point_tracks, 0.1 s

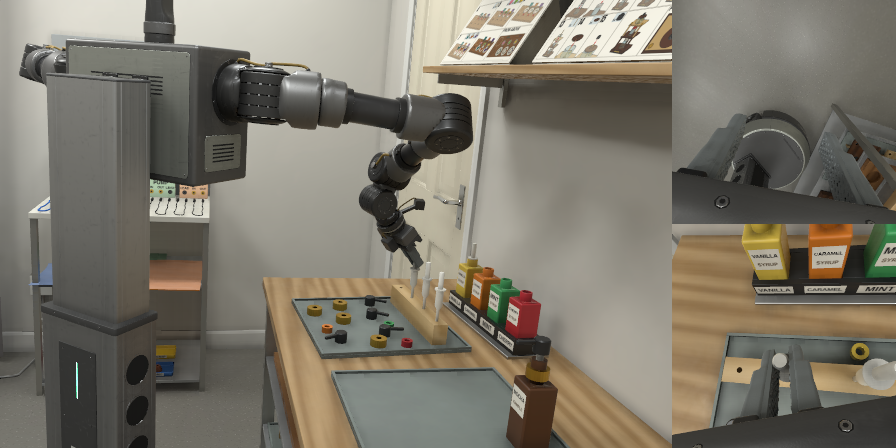R 205 94 1623, 50 71 49, 50 23 -84, 11. L -650 -123 1959, -7 97 23, 96 0 29, 68. Base. Camera 598, 7 -97 -22
0: (393.6, 226.6, 1.564)
1: (411.4, 258.1, 1.636)
2: (418.6, 261.5, 1.610)
10: (124.7, 144.4, 1.932)
11: (139.7, 183.4, 1.972)
12: (109.9, 182.9, 1.946)
base: (0.000, 0.000, 0.000)

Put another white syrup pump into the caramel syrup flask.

0: (394.2, 220.3, 1.560)
1: (413.2, 252.8, 1.628)
2: (418.0, 254.9, 1.611)
10: (124.6, 144.4, 1.932)
11: (139.7, 183.4, 1.972)
12: (109.9, 182.9, 1.946)
